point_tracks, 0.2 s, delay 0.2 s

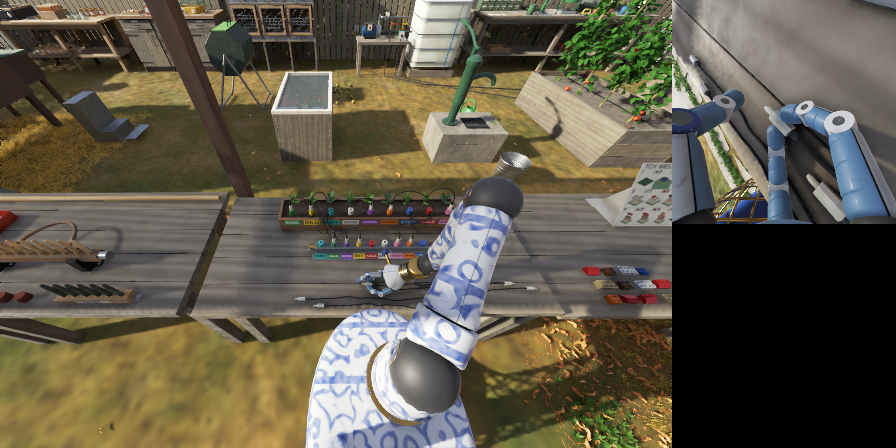R 128 233 859, -70 42 58, 71 46 53, 35, tips 0 -52 147, 12 -3 142, -11 -4 140. Base. Head 0 51. Camera 825, 0 -63 -78
0: (395.1, 274.7, 0.790)
1: (363.7, 281.4, 0.845)
2: (372.8, 285.9, 0.874)
3: (0.000, -0.052, 0.147)
4: (0.012, -0.003, 0.142)
5: (-0.011, -0.004, 0.140)
base: (0.000, 0.000, 0.000)
head: (-0.005, 0.893)

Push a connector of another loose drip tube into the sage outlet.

0: (396.0, 272.6, 0.778)
1: (364.2, 279.6, 0.833)
2: (373.2, 284.1, 0.861)
4: (-0.010, -0.005, 0.127)
5: (0.010, -0.005, 0.127)
head: (-0.004, 0.893)
